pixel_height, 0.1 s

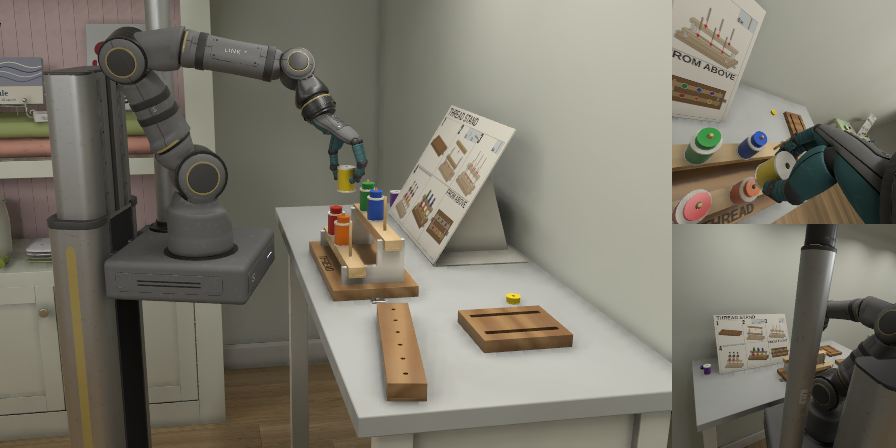R 19 279 1386, 0 100 1, 77 0 -63, 28, tips 13 20 105, 20 60 106, 6 60 105. Base. Camera 465, 0 26 97, 100 0 0

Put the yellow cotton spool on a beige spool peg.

R349187177499518500485t501507499i500496499m500497499 B500500500
